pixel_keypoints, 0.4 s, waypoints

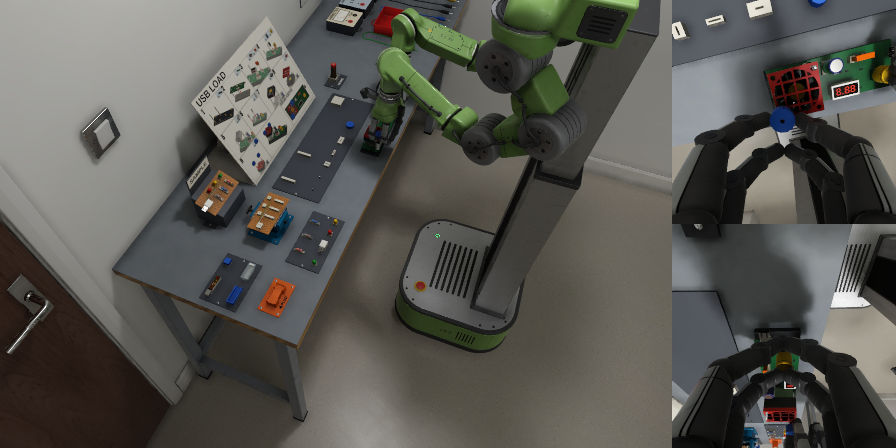R 170 -363 1602, -14 81 57, 93 31 -21, 0, tips 18 -7 146, 18 6 146, -18 5 145, -18 -8 145. L 143 -256 1492, -1 58 81, 60 -65 47, 21, tips 19 17 146, 18 -20 147, -18 -7 147, -18 8 146. Base. Camera 1997, -1 -58 -81

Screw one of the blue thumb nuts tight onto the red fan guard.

R560274504550328504556331504t500503499i500497499m500497499r500504499 L550322499552362500540375499t500509499i500497497m500484500r500514500 B500500500
